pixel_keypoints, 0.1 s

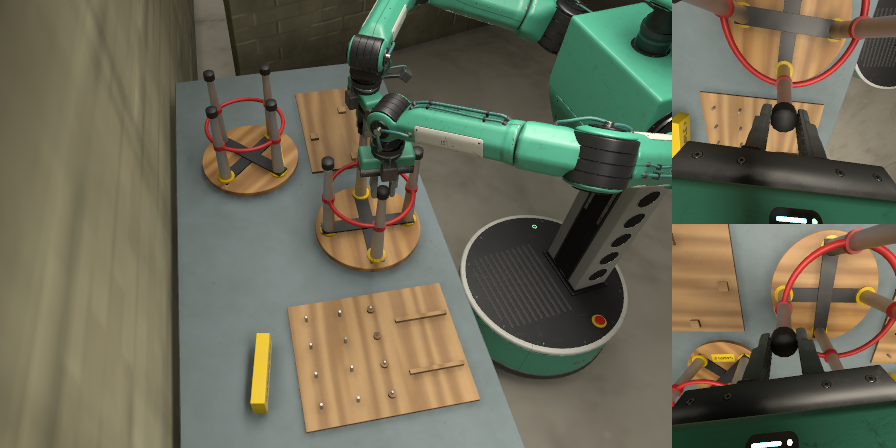R 68 -233 1342, 0 62 79, 35 74 -58, 29. L 102 -72 1213, 0 62 78, 99 -10 8, 29. Base. Camera 1172, 0 -62 -79

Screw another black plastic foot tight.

R529295500527351494527360506 L548390500549451497541448503 B500500500
